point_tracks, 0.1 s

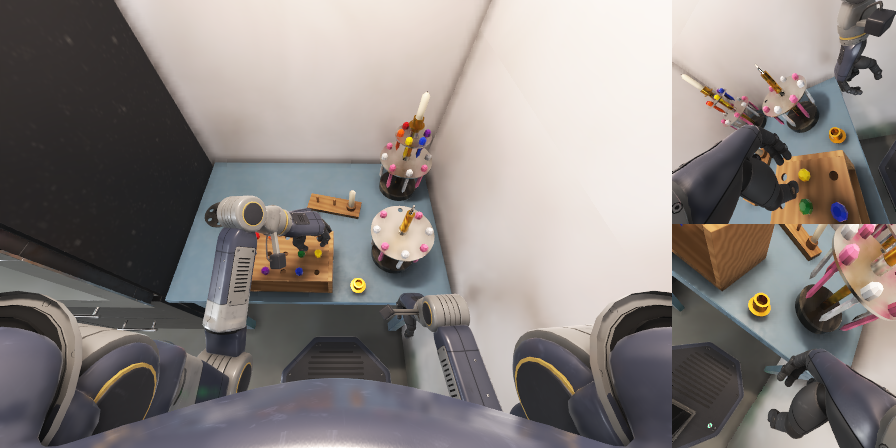R 190 276 677, -1 83 56, 0 -56 83, 41, tips 15 19 124, 24 75 126, 7 74 125, -10 40 66, -22 39 60. L -60 53 650, 2 50 87, -91 37 -19, 30, tips 15 -25 125, 23 -70 126, 6 -69 125, -10 -40 66, -21 -39 59. Base. Head 0 59. Camera 786, 0 -52 -86
0: (412.0, 294.1, 0.610)
1: (406.7, 333.4, 0.652)
2: (401.6, 313.6, 0.702)
3: (0.015, 0.019, 0.124)
4: (0.024, 0.075, 0.126)
5: (0.007, 0.074, 0.125)
6: (-0.010, 0.040, 0.066)
7: (-0.022, 0.039, 0.060)
10: (306.7, 220.1, 0.546)
11: (303.3, 246.8, 0.645)
12: (320.8, 239.5, 0.655)
13: (0.015, -0.025, 0.125)
14: (0.023, -0.070, 0.126)
15: (0.006, -0.069, 0.125)
16: (-0.010, -0.040, 0.066)
17: (-0.021, -0.039, 0.059)
base: (0.000, 0.000, 0.000)
head: (0.000, 1.028)

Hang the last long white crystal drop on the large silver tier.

0: (411.9, 294.1, 0.610)
1: (406.7, 333.4, 0.652)
2: (401.6, 313.6, 0.702)
3: (0.015, 0.018, 0.124)
6: (-0.010, 0.040, 0.065)
7: (-0.021, 0.039, 0.059)
10: (278.6, 220.5, 0.556)
11: (279.5, 248.0, 0.654)
12: (296.1, 239.1, 0.666)
17: (-0.021, -0.039, 0.060)
